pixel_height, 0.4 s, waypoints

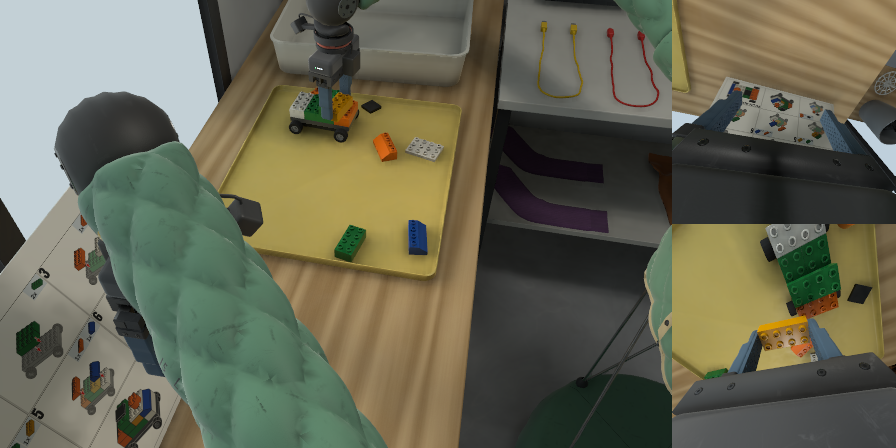R -17 671 957, 1 100 0, 48 0 88, 62. L -170 493 349, 0 100 0, -20 0 -98, 110. Camera 780, -2 73 69, 100 3 0

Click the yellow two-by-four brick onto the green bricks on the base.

R314082108500482501488 L179311288
